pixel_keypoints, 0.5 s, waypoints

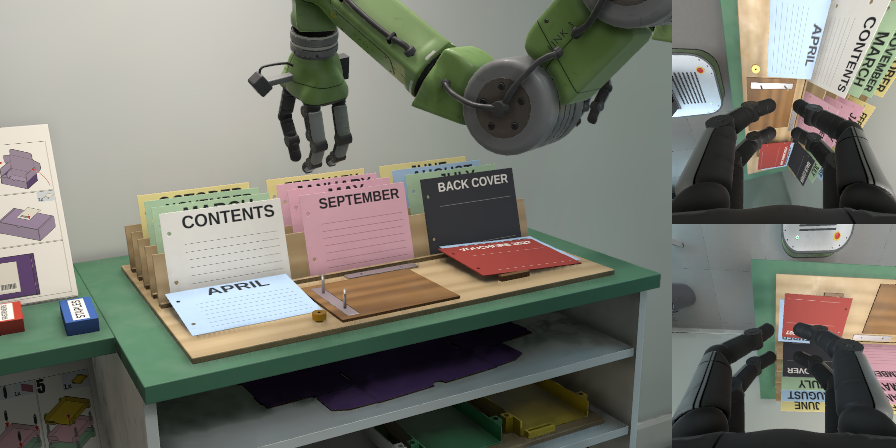R 397 -180 1336, 3 97 25, -87 15 -47, 20, tips 18 -18 147, 18 18 147, -18 18 147, -18 -18 147. L -30 -94 1096, -2 82 57, -52 -50 69, 17, tips 18 17 147, 18 -17 146, -18 -17 147, -18 17 146. Base. Camera 1257, -3 -97 -25

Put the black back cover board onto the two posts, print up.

R742226500748335501728338499t500500500i500500500m500500500r500500500 L478272500470384502486404499t500500500i500500501m500500500r500500500 B570442463
